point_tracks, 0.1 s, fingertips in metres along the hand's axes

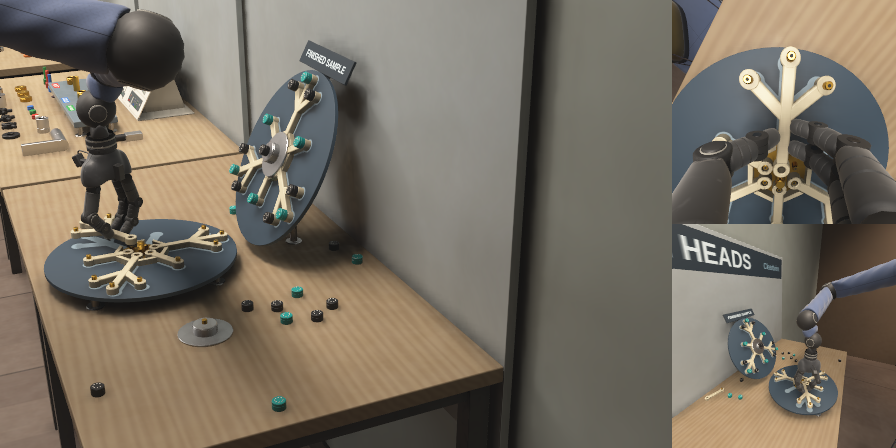R -464 10 1928, 3 90 43, 58 -37 73, 10, tips 0 -16 174, 15 16 176, -15 16 176. Base. Camera 822, -2 -92 -39
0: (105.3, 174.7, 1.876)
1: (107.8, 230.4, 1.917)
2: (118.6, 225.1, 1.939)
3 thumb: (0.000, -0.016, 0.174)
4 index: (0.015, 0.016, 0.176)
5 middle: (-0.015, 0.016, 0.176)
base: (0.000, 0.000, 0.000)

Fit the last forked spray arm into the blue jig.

0: (106.2, 181.2, 1.877)
1: (110.5, 235.2, 1.924)
2: (117.7, 231.5, 1.939)
3 thumb: (0.000, 0.004, 0.164)
4 index: (0.015, -0.002, 0.168)
5 middle: (-0.015, -0.002, 0.169)
